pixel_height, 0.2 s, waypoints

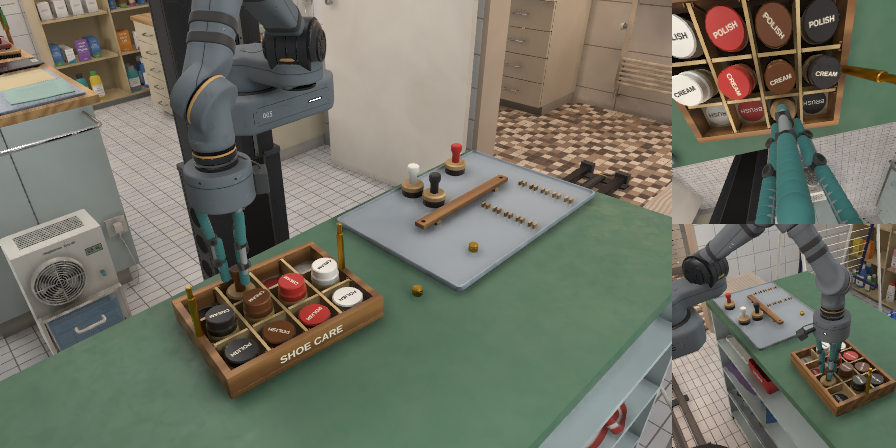R -191 527 711, 0 100 0, -31 0 -95, 26. Base. Camera 602, -3 53 85, 100 5 0

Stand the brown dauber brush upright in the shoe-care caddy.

R236270075501499500506 B500501500
